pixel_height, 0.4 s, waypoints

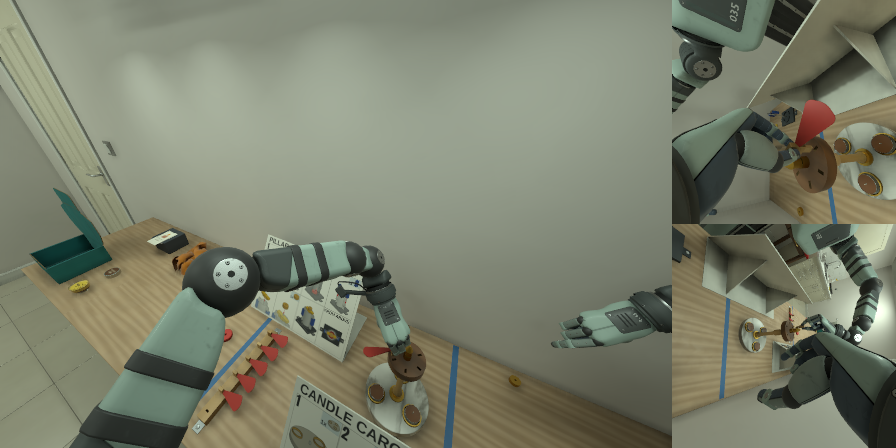R 464 427 261, -8 93 36, -98 -1 -20, 33, tips 13 7 104, 13 71 105, 5 36 62, -9 34 55. L 131 491 287, 32 95 3, -18 3 98, 0, tips 13 -31 104, 14 -46 105, 5 -38 53, -8 -36 47. Base. Camera 748, 0 51 86, 100 0 0

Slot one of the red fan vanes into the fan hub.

R570340321500500500501t500499500i500500500m500500500r501500499 L395348251496494498500t503485494i503514494m500500500r500500500 B500500500
